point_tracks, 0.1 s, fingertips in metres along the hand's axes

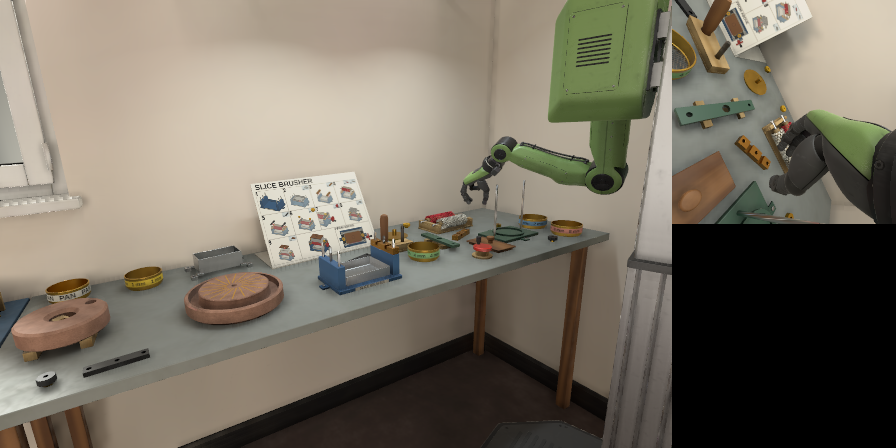R 510 -86 1379, 29 82 50, -75 -13 65, 38, tips 16 20 125, 24 73 125, 6 73 125, -10 40 66. Base. Camera 438, -5 -97 -25
0: (472.1, 170.0, 1.319)
1: (483.7, 200.1, 1.360)
2: (467.8, 198.7, 1.398)
3 thumb: (0.016, 0.020, 0.125)
4 index: (0.024, 0.073, 0.125)
5 middle: (0.006, 0.073, 0.125)
6 ring: (-0.010, 0.040, 0.066)
base: (0.000, 0.000, 0.000)

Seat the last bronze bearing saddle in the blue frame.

0: (465.1, 175.5, 1.352)
1: (477.0, 204.7, 1.392)
2: (461.2, 203.2, 1.431)
3 thumb: (0.015, 0.019, 0.125)
4 index: (0.024, 0.074, 0.125)
5 middle: (0.006, 0.074, 0.125)
6 ring: (-0.010, 0.040, 0.065)
